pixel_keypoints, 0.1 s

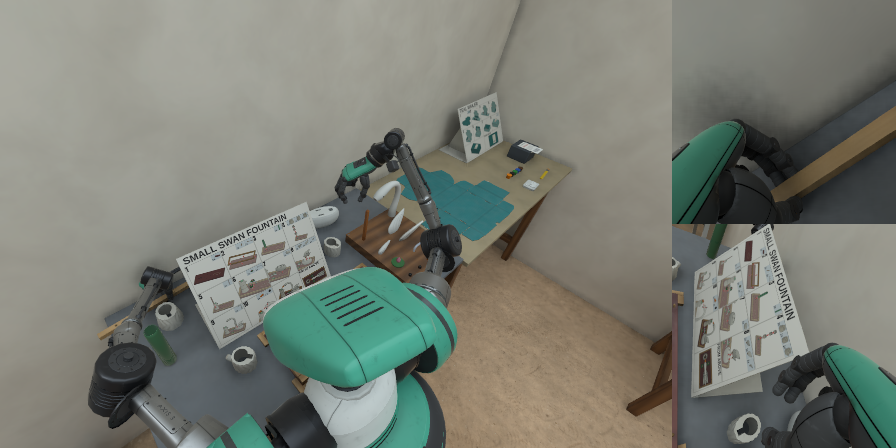R 52 -80 1005, -3 74 67, -100 1 -6, 31, tips 15 23 125, 23 69 125, 6 70 125, -10 40 66, -22 39 60. L -553 230 1065, -4 73 68, 70 50 -50, 14, tips 15 -30 124, 24 -59 125, 6 -59 125, -10 -40 62, -21 -40 56. Base. Camera 889, 4 -74 -67

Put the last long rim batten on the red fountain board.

R518410500523460499509460500t500500500i500500500m500500500r500500500l500500500 L315555472330594477327589471t501488497i499505499m500506498r500500498l500500499 B500500500
